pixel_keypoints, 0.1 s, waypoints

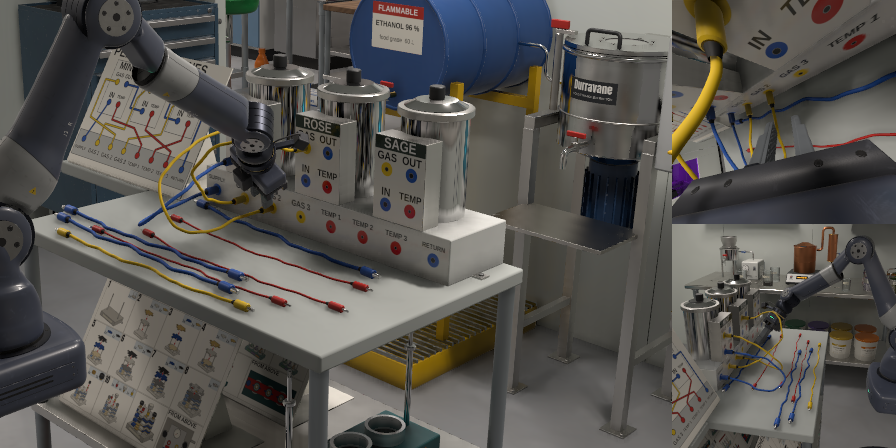R -139 -53 2044, 1 50 87, 62 68 -39, 23. Base. Camera 703, 2 -95 -32

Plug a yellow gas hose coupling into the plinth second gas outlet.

R421397486419439487433463487 B500500500
